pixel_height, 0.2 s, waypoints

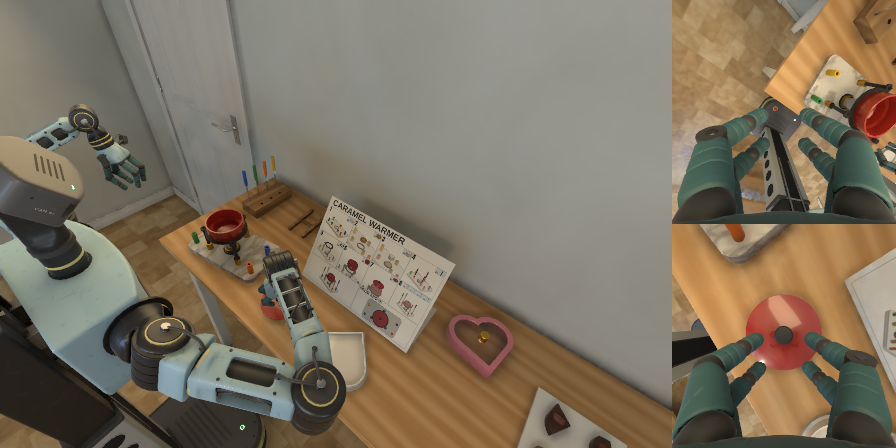R -140 797 540, -11 95 29, 93 0 38, 42, tips 19 -29 131, 19 29 131, -19 29 131, -19 -29 131. L -644 617 844, 24 97 -1, 97 -24 -3, 32, tips 19 24 131, 19 -24 131, -19 -24 131, -19 25 131. Base. Camera 874, 2 68 73, 100 -4 0

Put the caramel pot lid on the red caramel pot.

R279298056500500500501t500500500i500501500m500501500r500500500 L132181257500500500499t500500500i500500500m500500500r500500500 B500501500
